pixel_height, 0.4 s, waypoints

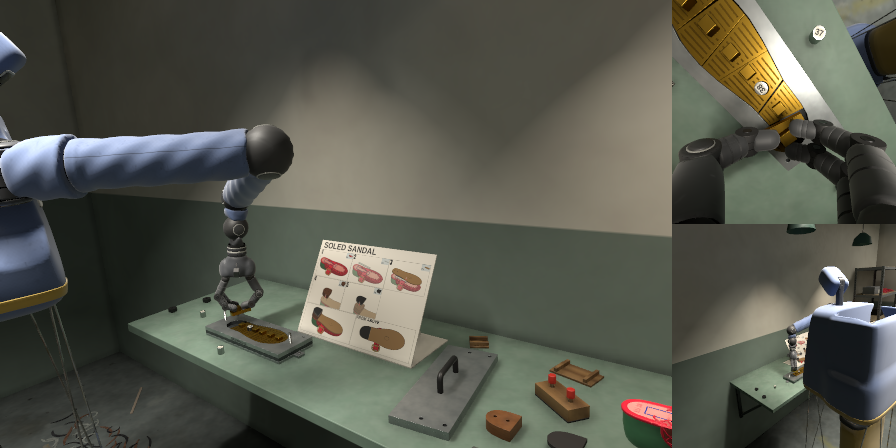R -353 539 1432, -8 100 -1, -99 -8 -10, 8, tips 0 -16 158, 15 15 161, -15 12 160. Base. Camera 620, -2 20 98, 100 8 0

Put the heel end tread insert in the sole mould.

R234315057500500500492t500514493i500484490m500487491 B500500500
